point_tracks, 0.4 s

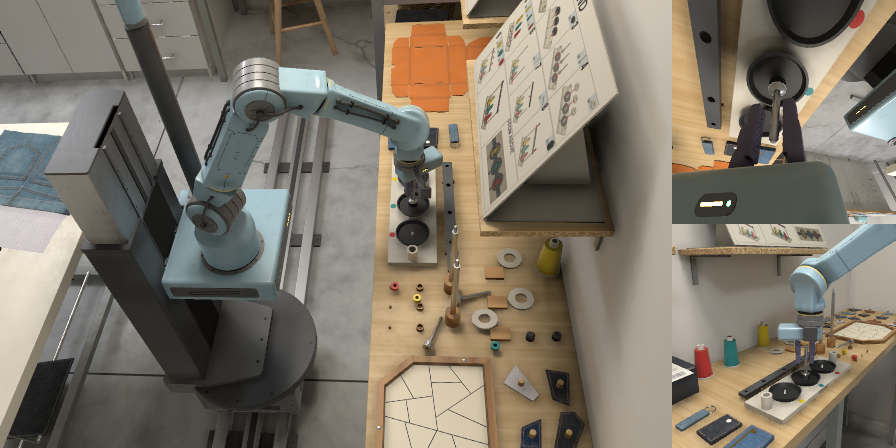R 171 -79 1464, 10 63 77, -87 43 -24, 22. Base. Camera 1169, -10 -63 -77
0: (408.4, 151.7, 1.372)
1: (416.5, 185.2, 1.469)
2: (401.4, 192.8, 1.459)
base: (0.000, 0.000, 0.000)

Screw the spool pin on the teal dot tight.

0: (409.6, 151.9, 1.375)
1: (417.5, 185.5, 1.472)
2: (402.4, 193.0, 1.462)
